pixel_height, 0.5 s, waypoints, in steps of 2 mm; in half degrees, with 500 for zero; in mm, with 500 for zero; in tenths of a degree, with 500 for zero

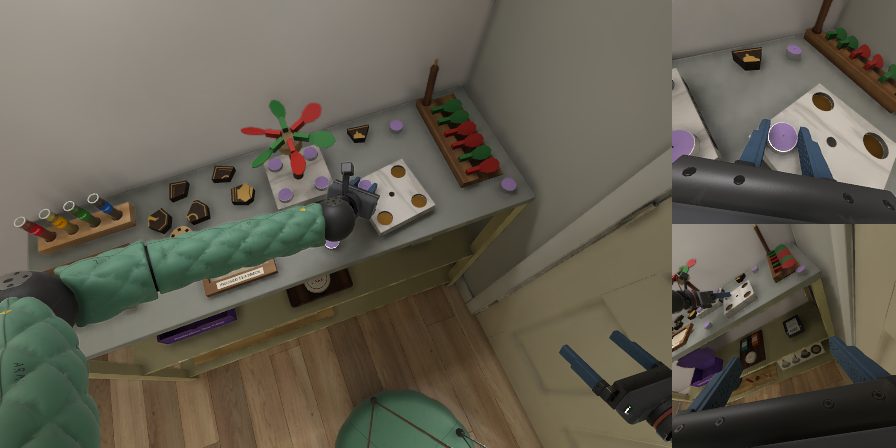R 424 706 66, -33 50 80, 94 26 23, 110. L 30 791 460, 34 60 73, 91 0 -42, 35. Base. Camera 1696, -5 91 41, 100 5 0

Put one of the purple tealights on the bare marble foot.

R593345495500500500500 L364184452500500500520 B500500500
